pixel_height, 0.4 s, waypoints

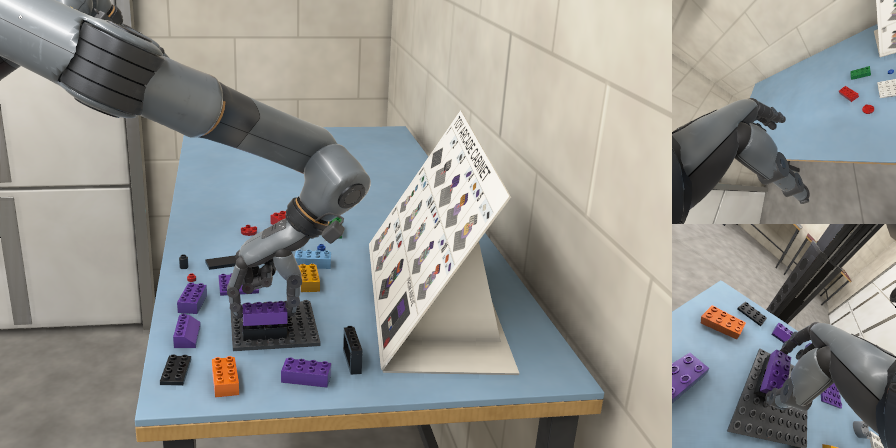R -92 565 1023, 0 100 0, -100 0 2, 37, tips 17 10 124, 27 82 125, 6 45 64, -14 43 56. L -360 369 1513, 0 100 0, -79 0 -61, 96, tips 17 13 122, 29 -106 123, 6 -107 125, -18 -107 121. Base. Camera 617, 1 39 92, 100 -2 0

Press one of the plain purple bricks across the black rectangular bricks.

R263308047500500500485t507542489i497458486m500500500r500500500 L145090248
